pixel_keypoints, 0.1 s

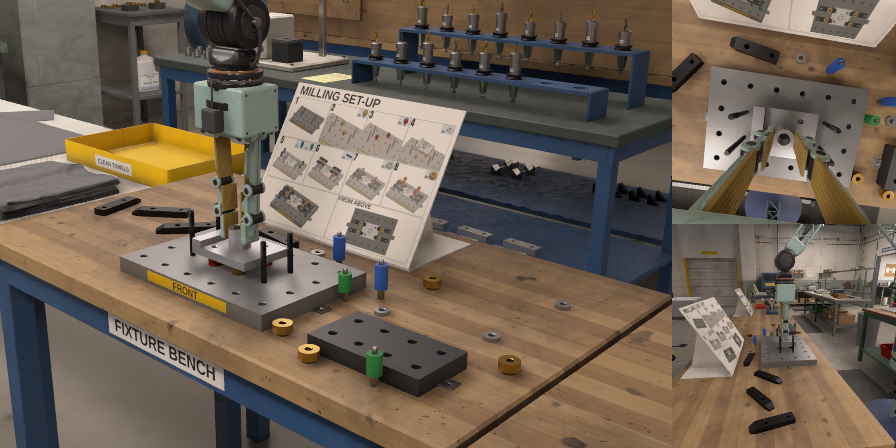R -162 4 1525, -1 95 32, 74 22 -63, 37. Camera 1436, 1 -95 -32

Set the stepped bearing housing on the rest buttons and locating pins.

R401400500390497502418510497
